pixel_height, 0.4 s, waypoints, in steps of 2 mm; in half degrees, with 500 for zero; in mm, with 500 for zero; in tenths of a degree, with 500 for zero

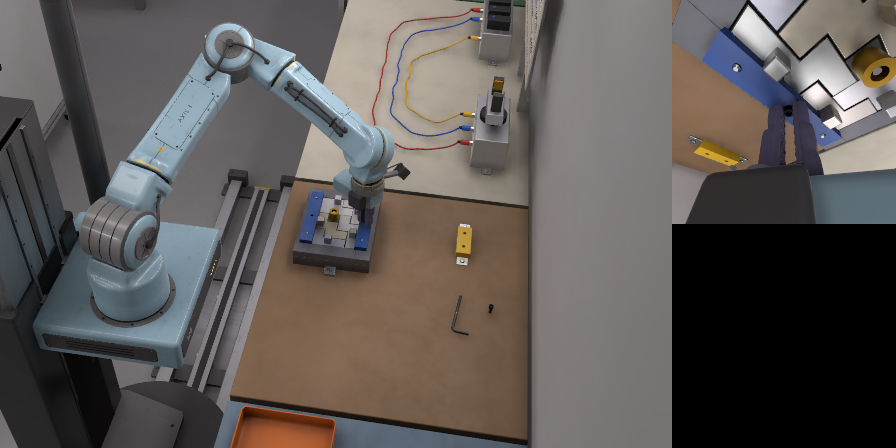R 87 1248 1286, 2 100 -1, -75 2 66, 8. Base. Camera 2163, 1 70 71, 100 -2 0

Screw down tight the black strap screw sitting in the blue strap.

R368218459501500504515 B500500500
